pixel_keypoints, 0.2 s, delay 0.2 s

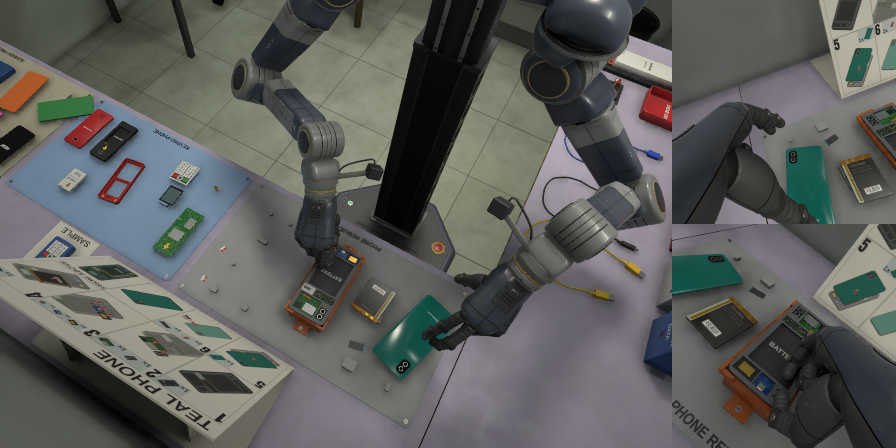R -7 57 933, 17 52 84, -26 84 -48, 4, tips 18 33 107, 18 61 108, 6 43 74, -10 41 66, -22 40 59. L 181 137 752, -39 26 88, 51 -74 44, 96, tips 15 12 123, 23 -106 124, 6 -106 125, -10 -40 66, -22 -39 60. Base. Camera 880, 5 -48 -87

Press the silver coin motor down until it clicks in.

R477500513498537507494557504t500500500i500500500m500500500r500500501l500500500 L660611500622581500594668500t500500500i499500500m500500500r500500500l500500500 B500500500
